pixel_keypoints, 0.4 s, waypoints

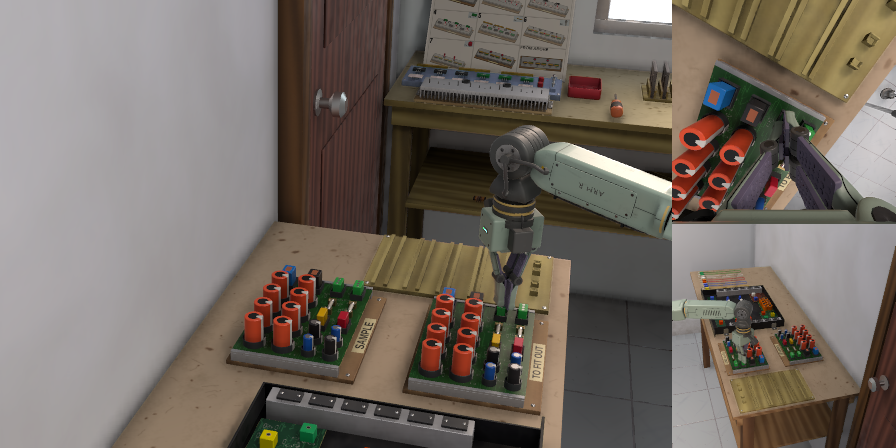R 267 114 1523, -3 90 44, 97 -8 23, 0. Base. Camera 809, 3 -90 -43

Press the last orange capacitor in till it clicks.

R690502495675605496687603496 B500500500
